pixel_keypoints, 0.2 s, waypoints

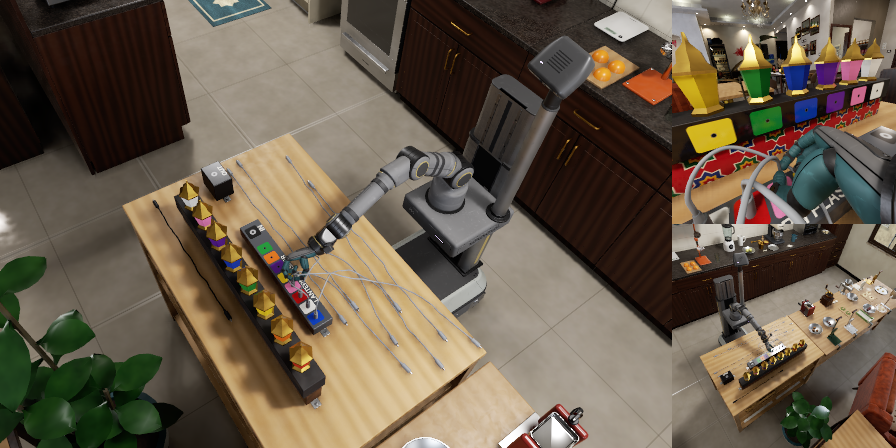R -132 171 1575, -19 98 7, -98 -19 7, 0, tips 14 29 91, 16 44 92, 6 37 57. Base. Camera 1444, 5 -60 -80

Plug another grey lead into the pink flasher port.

R463526501460585501451582501t502513493i503488492m500500498 B500500500
